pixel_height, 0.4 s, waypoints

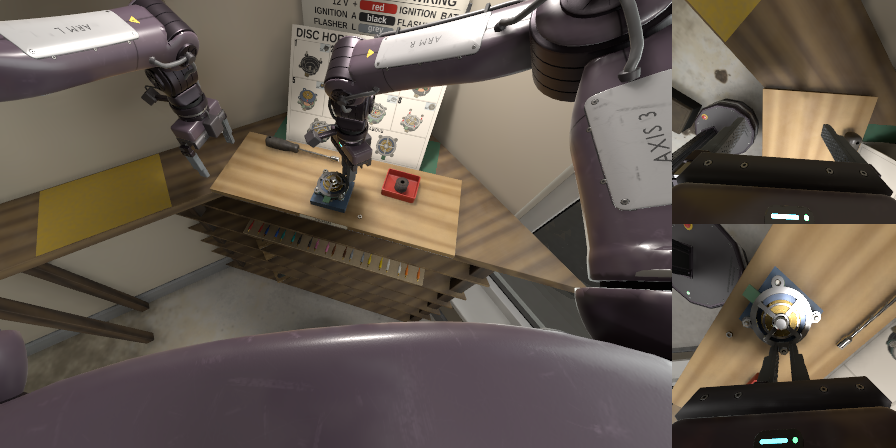R 33 512 445, 0 100 0, -45 0 89, 15. L -296 476 476, 0 100 0, 32 0 95, 110. Base. Camera 590, 0 86 50, 100 0 0

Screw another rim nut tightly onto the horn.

R348173078500477500485 L216154114 B500500500
